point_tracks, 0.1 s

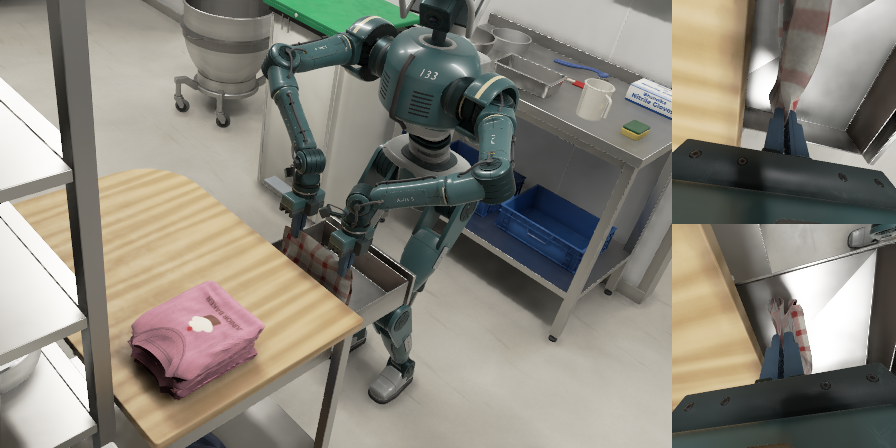R -101 21 1770, -19 83 53, 71 -26 66, 3. L 19 114 1689, -19 82 54, 70 -28 66, 4. Base. Camera 1892, 14 -80 -58
0: (303.4, 191.6, 1.706)
1: (292.5, 232.3, 1.763)
2: (299.2, 229.9, 1.778)
10: (352.6, 229.7, 1.624)
11: (346.0, 267.7, 1.697)
12: (339.4, 270.8, 1.681)
base: (0.000, 0.000, 0.000)

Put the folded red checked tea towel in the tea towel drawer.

0: (307.5, 193.4, 1.721)
1: (297.2, 233.3, 1.779)
2: (302.9, 231.2, 1.792)
10: (356.0, 231.0, 1.639)
11: (349.5, 268.7, 1.711)
12: (343.7, 271.4, 1.698)
